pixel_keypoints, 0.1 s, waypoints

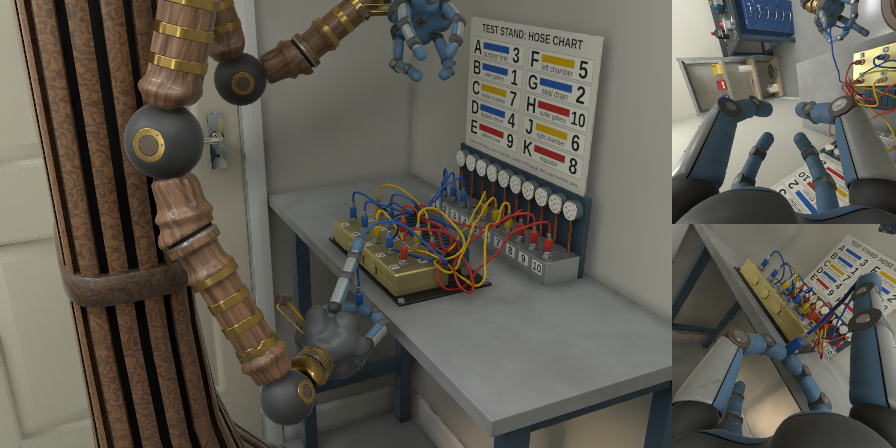R 44 150 1275, 41 -38 83, 91 14 -39, 0, tips 0 -9 162, 126 0 173, 0 10 162, -115 0 177. L 178 -300 1298, 12 83 -55, -74 44 51, 52, tips 0 36 179, 36 0 179, 0 -36 179, -36 0 179. Camera 1485, -3 -93 -38

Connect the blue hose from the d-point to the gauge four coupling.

R496672500518620500528623500t500507494i504500497m500487490r499500500 L582193499580272498609242501t500501500i501500500m500500500r500500501
